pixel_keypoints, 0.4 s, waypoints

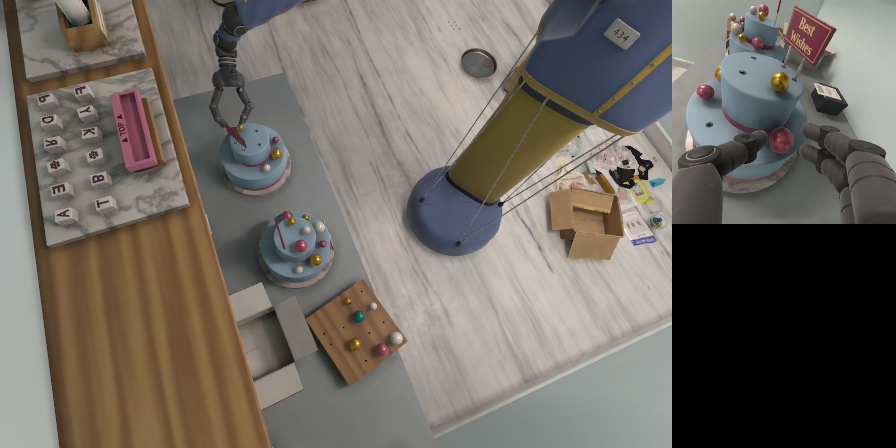R -368 -366 1269, 3 97 23, -90 13 -42, 41, tips 0 -32 176, 15 31 178, -15 32 178. Base. Camera 1262, 7 -33 -94

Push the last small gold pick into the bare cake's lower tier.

R396261420411320436391321419t500497501i500502500m500502500 B500500500
